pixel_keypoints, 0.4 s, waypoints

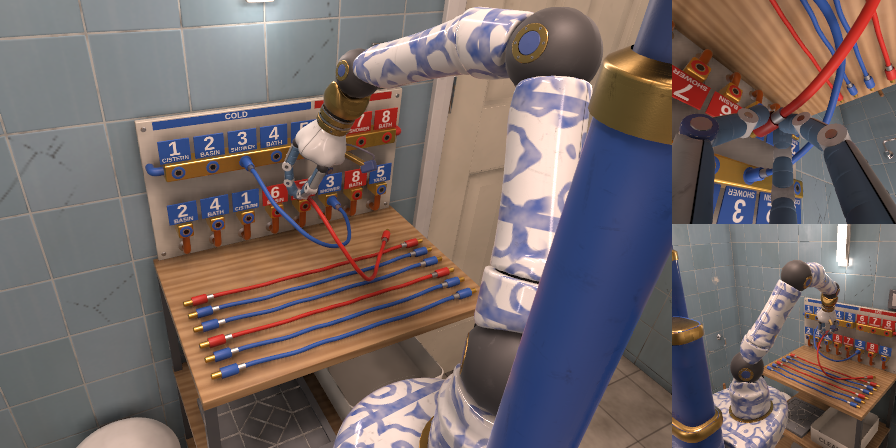R -70 -61 970, -42 69 59, -63 25 -74, 6, tips 0 -24 145, 3 1 146, -6 2 148. Base. Camera 675, 4 -84 -54

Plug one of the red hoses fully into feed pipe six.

R476433582463493588440499574t500529485i466481465m539479461 B500500500
